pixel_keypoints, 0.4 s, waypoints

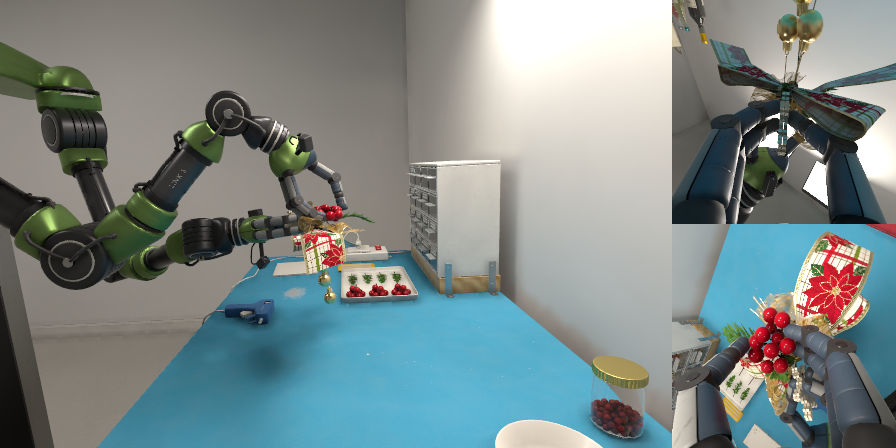R -26 -20 669, 47 88 4, -74 42 -52, 40, tips 0 -47 145, 12 9 146, -12 12 148. L -73 -1 712, 80 -10 -60, 58 -14 80, 3, tips 0 11 145, 12 -10 147, -12 -9 147. Camera 364, -6 -98 -17

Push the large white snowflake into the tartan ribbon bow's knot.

R454395500494475495475489507t500509500i500496499m500490496 L421506499465498496459499503t500490496i500507497m500508497
